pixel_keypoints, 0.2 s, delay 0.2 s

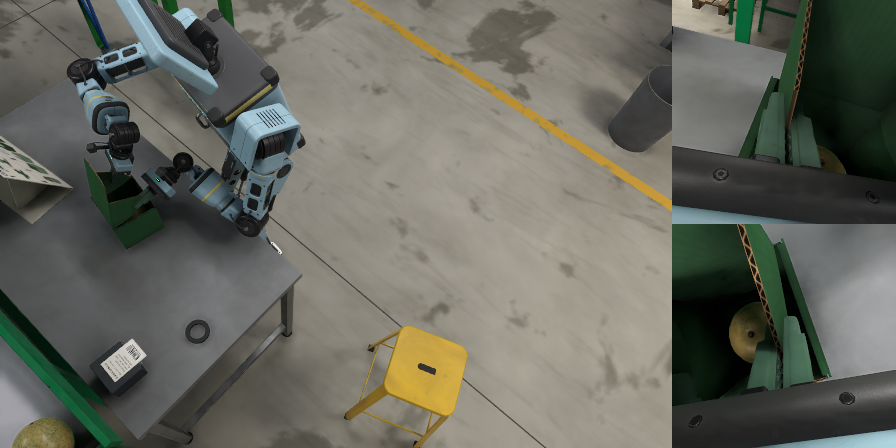R -758 -154 1636, -46 62 63, -52 -77 38, 2. L -673 -67 1621, -70 69 -19, -72 -66 24, 2. Base. Camera 1647, 9 -46 -88

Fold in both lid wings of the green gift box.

R297397529284436516283432514 L335444531304471516306475518 B500500500
